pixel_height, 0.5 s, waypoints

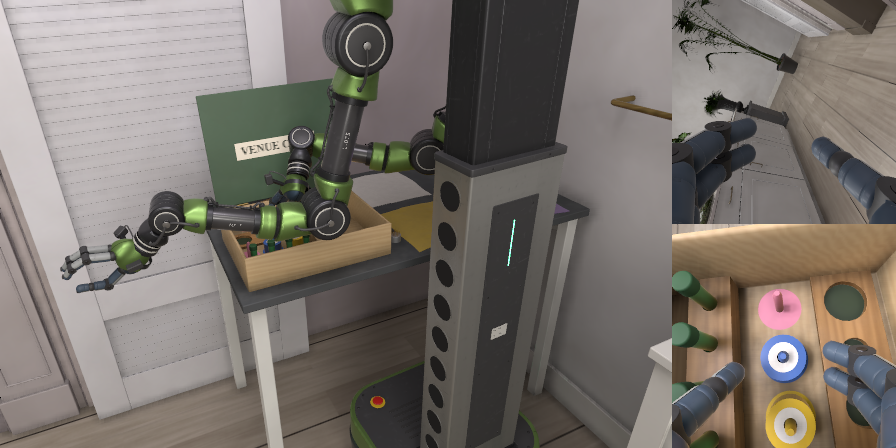R -188 631 1209, -47 86 -19, -38 0 92, 62, tips 0 -40 145, 12 39 147, -12 39 146. L -568 570 879, -88 21 -41, 5 93 37, 44, tips 0 31 146, 12 -30 147, -12 -30 146. Base. Camera 715, -2 46 89, 100 4 0

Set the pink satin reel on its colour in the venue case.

R329184141498550504501t500500500i500500500m500500500 L076278145500500500501t500500500i500499500m500499500 B500500500
